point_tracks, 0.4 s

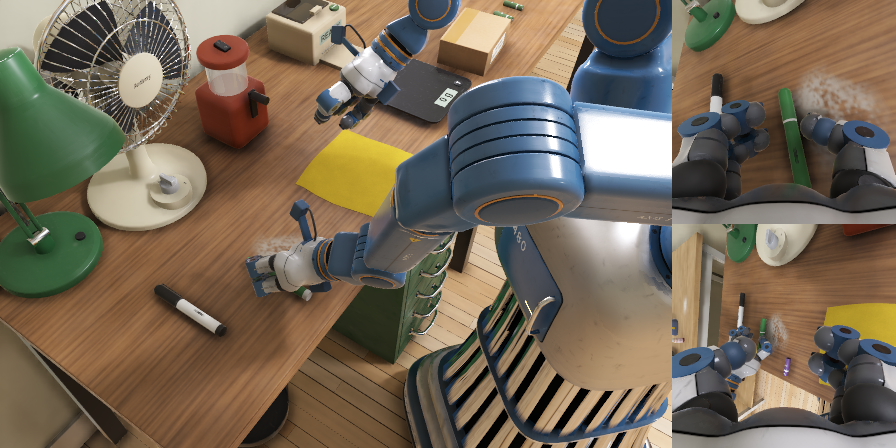R -5 -170 899, -66 64 40, 38 -17 91, 50, tips 0 -37 109, 15 36 110, -15 36 110. L -94 63 893, -70 10 71, 65 -33 69, 29, tips 0 26 108, 15 -25 109, -15 -25 109. Camera 760, -1 -65 -76
0: (385.9, 55.0, 0.851)
1: (323.0, 113.4, 0.868)
2: (340.5, 113.3, 0.931)
3: (0.000, -0.037, 0.109)
4: (0.015, 0.036, 0.110)
5: (-0.015, 0.036, 0.110)
10: (327.8, 259.2, 0.809)
11: (285.0, 257.8, 0.910)
12: (262.1, 269.8, 0.876)
13: (0.000, 0.026, 0.108)
14: (0.015, -0.025, 0.109)
15: (-0.015, -0.025, 0.109)

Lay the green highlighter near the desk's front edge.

0: (385.9, 55.0, 0.851)
1: (323.0, 113.4, 0.868)
2: (340.6, 113.2, 0.931)
10: (325.6, 262.0, 0.817)
11: (283.5, 260.3, 0.918)
12: (260.5, 272.4, 0.884)
14: (0.015, -0.025, 0.110)
15: (-0.015, -0.025, 0.110)
